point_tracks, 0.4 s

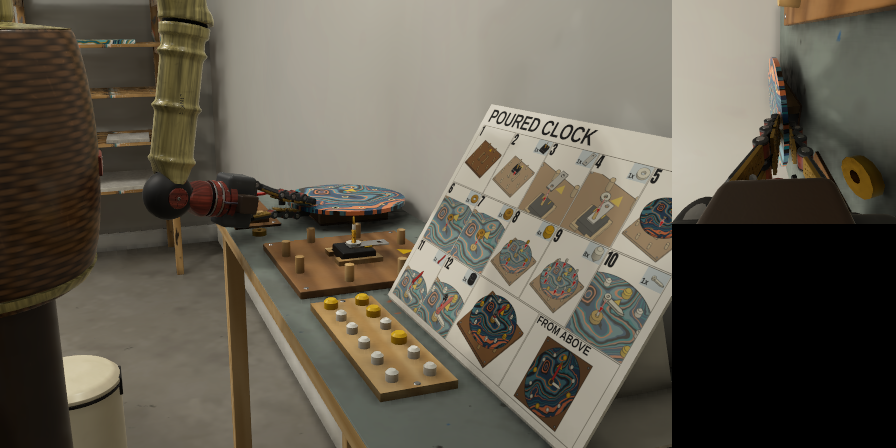R -68 -35 1350, 77 5 64, -17 98 13, 12. Base. Camera 369, -1 -96 -27
0: (246.7, 200.4, 1.274)
1: (301.0, 196.4, 1.348)
2: (298.3, 212.8, 1.352)
base: (0.000, 0.000, 0.000)

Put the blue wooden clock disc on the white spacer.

0: (241.7, 188.6, 1.259)
1: (297.2, 183.8, 1.332)
2: (296.1, 194.2, 1.335)
